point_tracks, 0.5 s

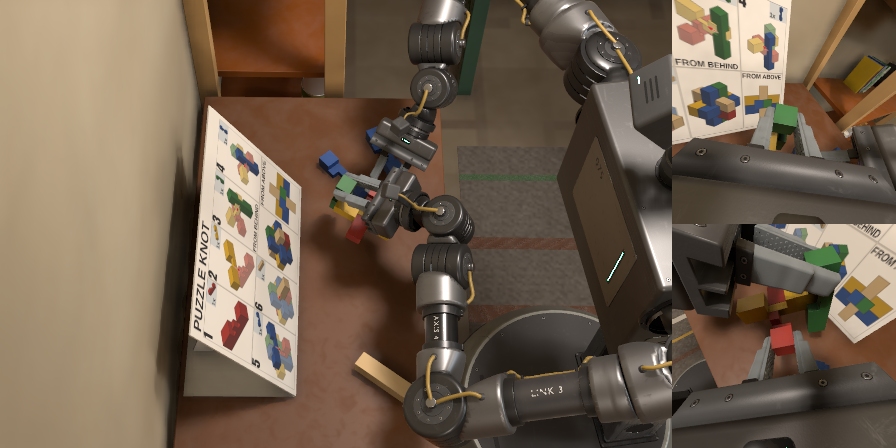R 78 -61 1789, -45 85 27, -88 -48 5, 27. L 18 -64 1724, -80 -30 53, 51 -80 32, 27. Base. Camera 2440, 1 -49 -87
0: (409.6, 131.4, 1.757)
1: (389.6, 195.7, 1.788)
2: (367.0, 183.4, 1.790)
10: (402.7, 206.1, 1.661)
11: (352.3, 175.8, 1.732)
12: (338.7, 196.9, 1.717)
base: (0.000, 0.000, 0.000)

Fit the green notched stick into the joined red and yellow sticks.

0: (409.6, 131.3, 1.757)
1: (383.2, 192.1, 1.789)
2: (373.5, 186.8, 1.789)
10: (405.8, 215.0, 1.657)
11: (355.4, 185.9, 1.727)
12: (348.5, 194.3, 1.721)
